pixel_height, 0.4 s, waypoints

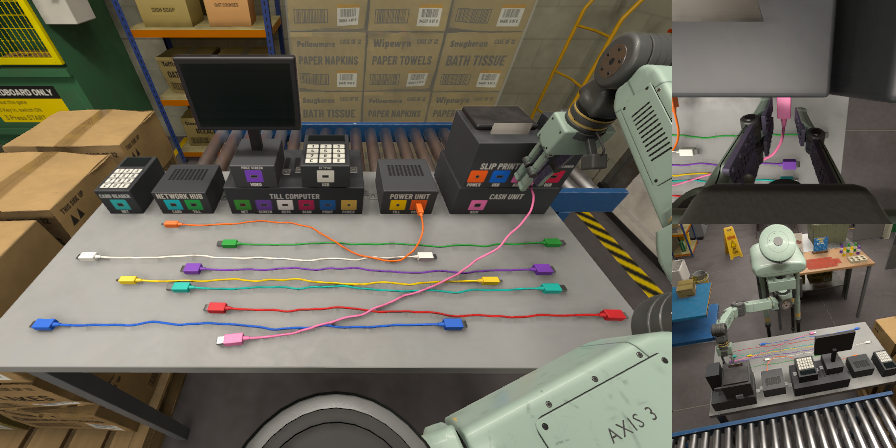R 416 359 497, 0 97 26, 100 0 -1, 26. Base. Head 0 45. Camera 495, 0 71 71, 100 0 0

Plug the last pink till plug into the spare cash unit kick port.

R545176168500496500516 B500500500
